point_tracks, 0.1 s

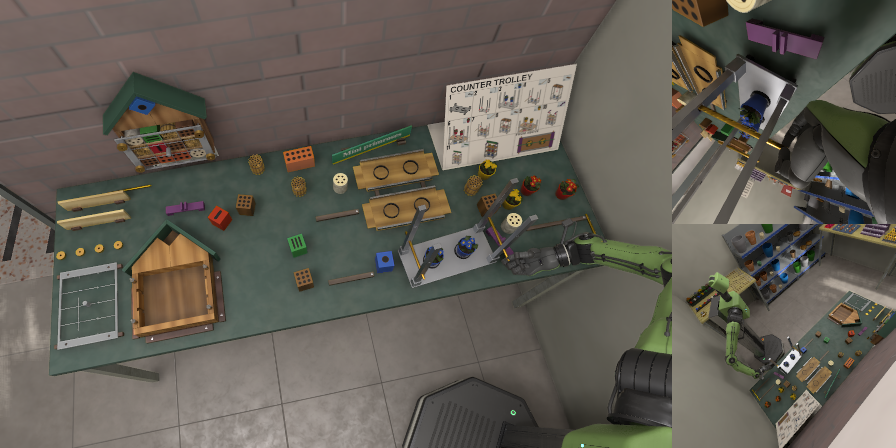R 479 102 1285, -96 1 -27, -24 44 86, 0, tips 18 38 105, 19 53 107, 6 43 64, -10 38 59. Base. Camera 1381, -1 -38 -92
0: (539.6, 257.9, 1.318)
1: (506.1, 257.8, 1.277)
2: (502.1, 260.4, 1.294)
3: (0.018, 0.038, 0.105)
4: (0.019, 0.053, 0.107)
5: (0.006, 0.043, 0.064)
6: (-0.010, 0.038, 0.059)
base: (0.000, 0.000, 0.000)

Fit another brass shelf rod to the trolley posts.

0: (539.0, 255.3, 1.318)
1: (504.7, 255.6, 1.280)
2: (500.9, 258.3, 1.298)
3: (0.021, 0.057, 0.093)
4: (0.023, 0.035, 0.094)
